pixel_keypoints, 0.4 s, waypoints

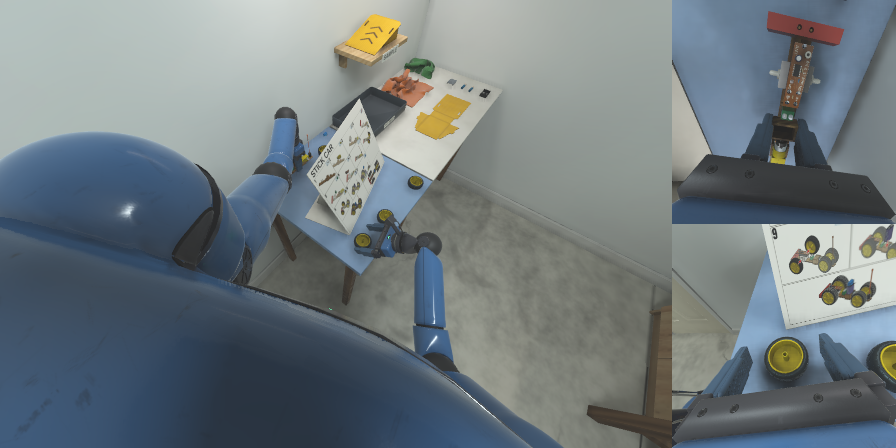R 103 53 799, -72 -4 69, 47 -76 45, 94. L -174 -252 970, 0 51 86, -77 -55 32, 32. Base. Camera 1556, 0 -51 -86

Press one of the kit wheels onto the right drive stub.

R556527522520542520532505519 L455378499458411494460413505 B500500500
